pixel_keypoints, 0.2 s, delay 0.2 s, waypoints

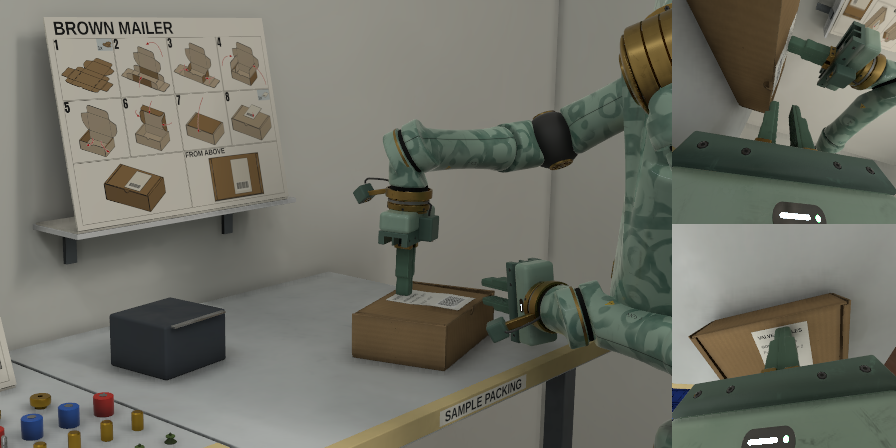R 103 95 1646, -4 98 19, 44 -16 89, 0. L 226 98 1572, -43 -9 90, -9 -99 -13, 16. Base. Camera 1280, 1 -98 -19

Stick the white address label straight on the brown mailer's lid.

R571481501564599501569595501 L703630507652582505655639507
